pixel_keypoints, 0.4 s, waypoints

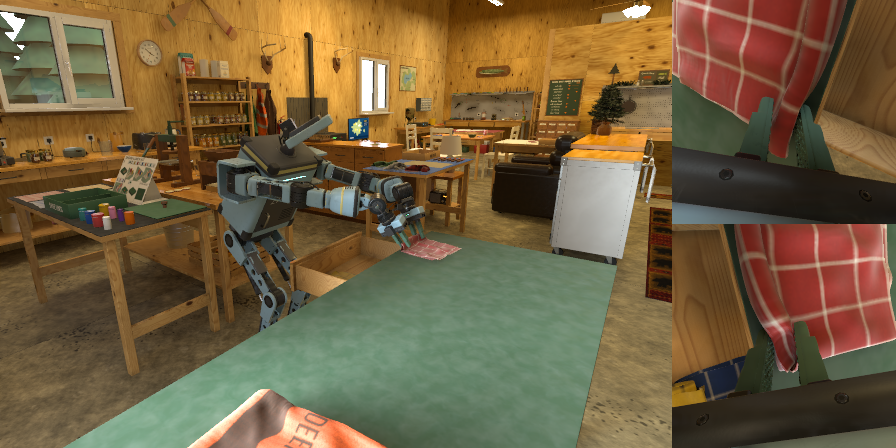R 281 84 1609, 57 79 24, 70 -30 -65, 20. L 359 55 1706, 34 94 -7, -69 30 66, 21. Base. Camera 1374, -2 -96 -29

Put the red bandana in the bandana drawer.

R551496502564531500569528505 L571480502578519500584516505 B500500500
